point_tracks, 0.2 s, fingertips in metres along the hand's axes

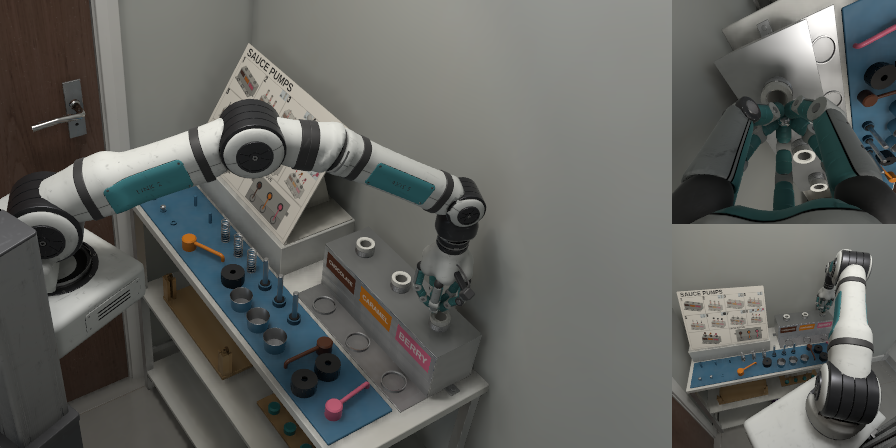R 200 153 1640, -10 76 64, -76 -47 44, 10, tips 0 -12 146, 13 -4 146, 8 11 146, -8 10 146, -12 -4 145. Base. Camera 1330, 9 -76 -64
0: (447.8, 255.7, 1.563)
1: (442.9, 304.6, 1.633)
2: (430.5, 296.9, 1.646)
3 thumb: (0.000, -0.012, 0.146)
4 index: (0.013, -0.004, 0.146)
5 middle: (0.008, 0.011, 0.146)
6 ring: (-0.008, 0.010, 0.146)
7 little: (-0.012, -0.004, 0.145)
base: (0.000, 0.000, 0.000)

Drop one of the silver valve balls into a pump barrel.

0: (453.1, 263.3, 1.565)
1: (446.4, 310.5, 1.638)
2: (438.1, 305.4, 1.647)
3 thumb: (0.000, -0.004, 0.141)
4 index: (0.001, -0.001, 0.139)
5 middle: (0.001, 0.002, 0.139)
6 ring: (0.000, -0.001, 0.138)
7 little: (-0.001, 0.000, 0.139)
